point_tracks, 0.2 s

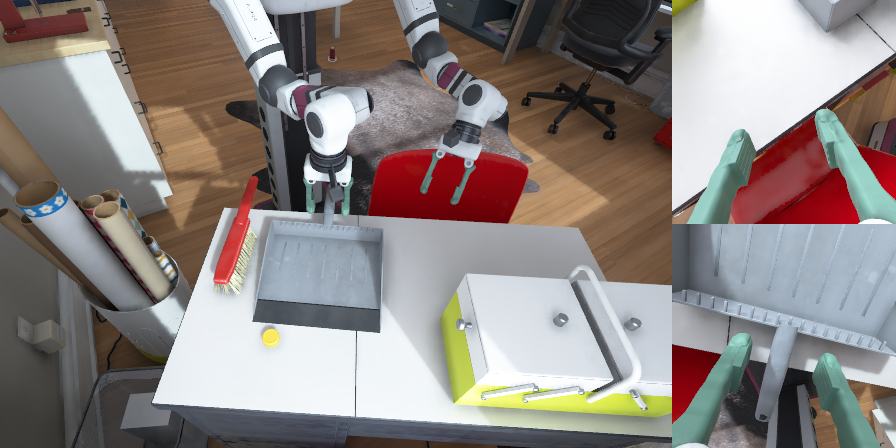R -17 -38 725, -2 65 76, -100 -8 4, 56. L 238 -73 780, -30 91 29, -90 -37 23, 56. Camera 1382, 3 -65 -76
0: (327.3, 160.3, 0.634)
1: (345.0, 206.3, 0.724)
2: (309.2, 203.6, 0.727)
10: (460.9, 139.5, 0.746)
11: (423.5, 185.2, 0.789)
12: (455.6, 196.8, 0.771)

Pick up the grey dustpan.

0: (327.3, 160.7, 0.635)
1: (344.9, 206.6, 0.725)
2: (309.1, 203.9, 0.727)
10: (460.4, 139.7, 0.746)
11: (423.1, 185.3, 0.789)
12: (455.1, 196.9, 0.772)
